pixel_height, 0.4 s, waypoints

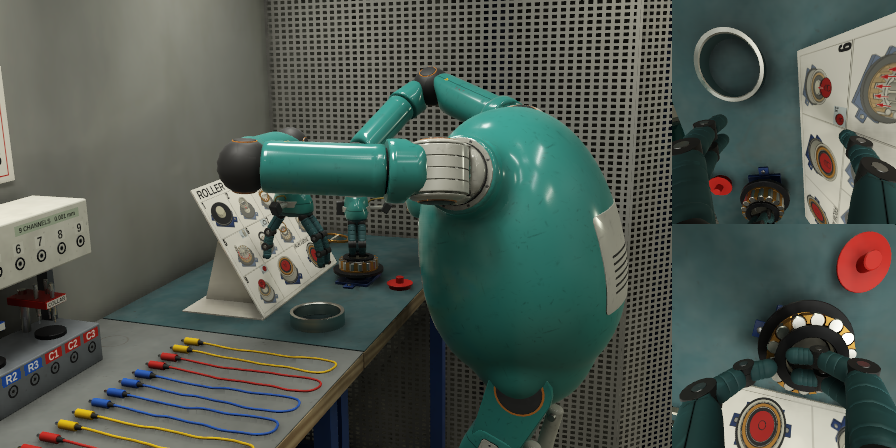R 35 526 1845, 0 100 0, -2 0 -100, 10, tips 0 -15 129, 12 10 130, -12 14 130. L -100 463 1641, 0 100 0, -87 0 48, 123, tips 0 71 146, 12 -69 147, -12 -70 146. Base. Camera 577, -1 24 97, 100 3 0

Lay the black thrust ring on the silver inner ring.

R357255051500500500504t500498500i500502500m500503500 L294254114500500500501t500500500i500500500m500500500 B500500500
